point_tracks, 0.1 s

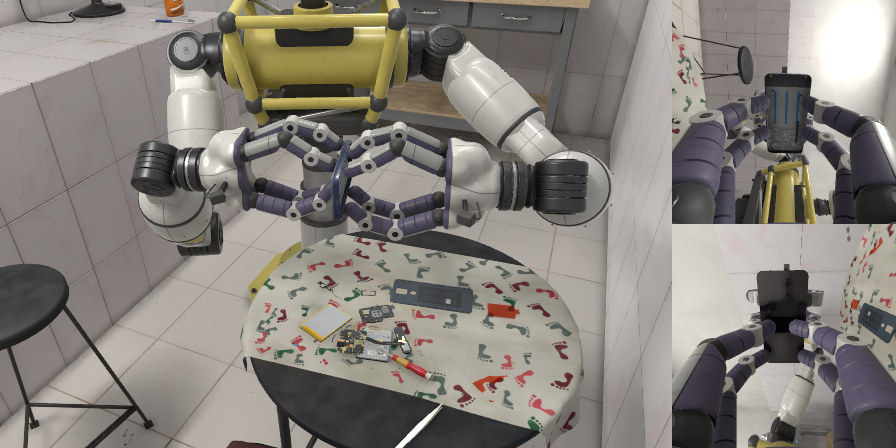R -12 -97 970, 99 2 -16, 7 84 53, 21, tips 29 -25 234, 29 21 233, -29 38 234, -29 -39 237. L 38 -72 932, -99 -3 15, -6 -83 -55, 51, tips 29 41 234, 29 -35 235, -29 -36 234, -29 45 234. Camera 733, -2 -84 -54
0: (264.7, 169.2, 0.990)
1: (327.5, 159.5, 0.959)
2: (329.2, 179.6, 0.981)
3: (0.029, -0.025, 0.234)
4: (0.029, 0.021, 0.233)
5: (-0.029, 0.038, 0.234)
6: (-0.029, -0.039, 0.237)
10: (426.4, 183.4, 0.914)
11: (356.0, 164.0, 0.912)
12: (357.5, 199.3, 0.951)
13: (0.029, 0.041, 0.234)
14: (0.029, -0.035, 0.235)
15: (-0.029, -0.036, 0.234)
16: (-0.029, 0.045, 0.234)

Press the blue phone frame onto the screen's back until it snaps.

0: (274.4, 169.1, 0.986)
1: (338.0, 157.1, 0.958)
2: (339.4, 181.0, 0.984)
3: (0.029, -0.026, 0.235)
4: (0.029, 0.030, 0.236)
5: (-0.029, 0.034, 0.235)
6: (-0.029, -0.035, 0.234)
10: (414.3, 181.6, 0.920)
11: (344.4, 167.3, 0.923)
12: (346.4, 194.8, 0.954)
13: (0.029, 0.026, 0.230)
14: (0.029, -0.010, 0.226)
15: (-0.029, -0.011, 0.226)
16: (-0.029, 0.018, 0.227)
